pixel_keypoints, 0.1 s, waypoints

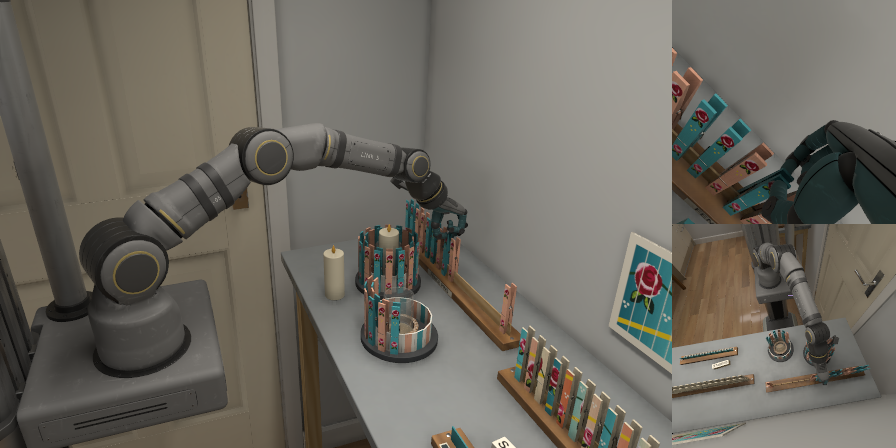R 243 34 1153, 2 90 43, 95 -15 27, 0, tips 15 30 90, 15 50 91, 5 37 56. Base. Camera 634, -2 -90 -43

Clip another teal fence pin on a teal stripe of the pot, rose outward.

R616389467609472469615469468t502514493i503487493m500501497 B501499500
